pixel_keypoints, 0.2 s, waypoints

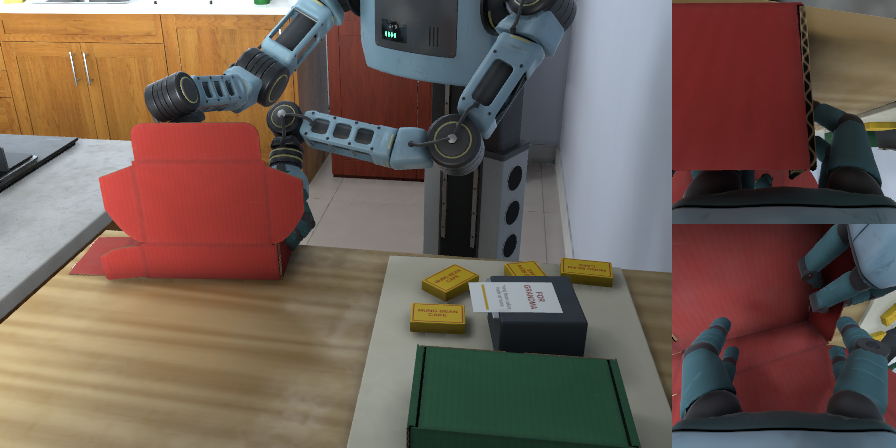R -180 -6 1227, 38 90 22, 91 -32 -26, 110, tips 19 -63 131, 19 63 131, -19 63 131, -19 -63 131. L -94 30 1260, -3 96 -29, 99 0 -12, 4, tips 18 15 127, 19 -5 125, -19 -4 128, -19 15 128. Base. Camera 616, -3 -90 -44

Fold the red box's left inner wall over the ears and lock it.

R370413505374526510438483507t500501500i500500500m500501500r500500500 L449427500450525501439525500t500488495i500514493m500530479r500472486 B500500500
